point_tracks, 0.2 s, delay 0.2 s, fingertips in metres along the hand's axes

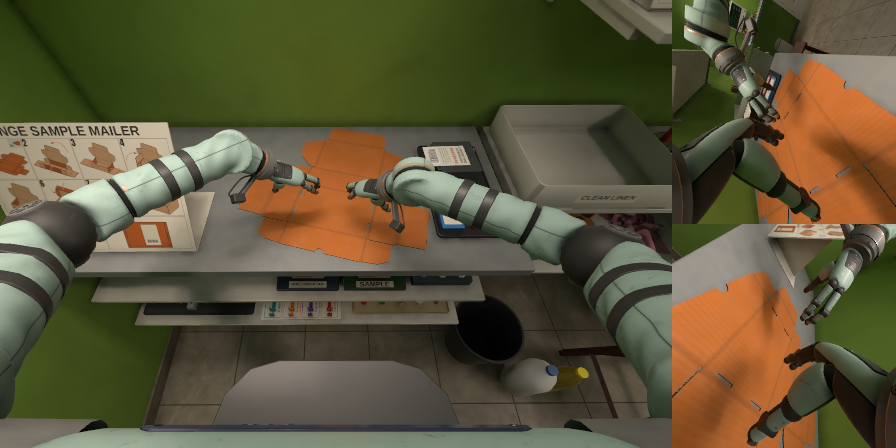R 81 -54 739, 17 26 95, -89 -37 26, 81, tips 13 -10 103, 18 89 104, 3 90 105. L -98 -83 728, 0 23 97, -100 0 0, 81, tips 13 10 103, 18 -89 104, 3 -90 105. Base. Head 0 54. Camera 1526, 0 -57 -82
0: (364.1, 181.8, 0.625)
1: (386.9, 208.3, 0.726)
2: (349.4, 193.9, 0.752)
3 thumb: (0.013, -0.010, 0.103)
4 index: (0.018, 0.089, 0.104)
5 middle: (0.003, 0.090, 0.105)
10: (286.9, 168.6, 0.611)
11: (273.7, 188.7, 0.728)
12: (315.2, 188.6, 0.728)
13 thumb: (0.013, 0.010, 0.103)
14 index: (0.018, -0.089, 0.104)
15 middle: (0.003, -0.090, 0.105)
base: (0.000, 0.000, 0.000)
head: (0.000, 0.951)

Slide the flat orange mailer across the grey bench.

0: (363.9, 185.3, 0.652)
1: (385.9, 210.2, 0.753)
2: (349.8, 196.1, 0.779)
10: (294.2, 171.6, 0.675)
11: (281.7, 188.9, 0.793)
12: (319.7, 189.7, 0.791)
